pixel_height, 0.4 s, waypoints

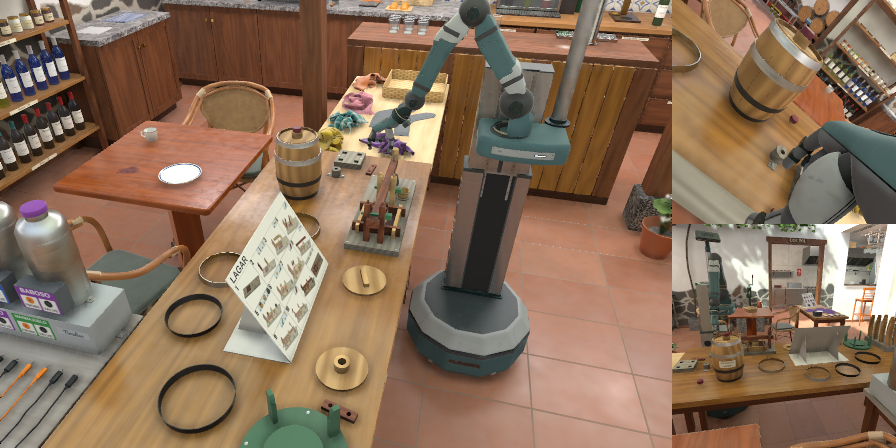R 181 868 1765, 0 100 0, -95 0 31, 40, tips 22 11 125, 15 90 126, 6 43 74. Base. Camera 1049, 0 57 82, 100 0 0

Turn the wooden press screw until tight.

R381145181500503500508t485492499i500501500m500500500 B500500500
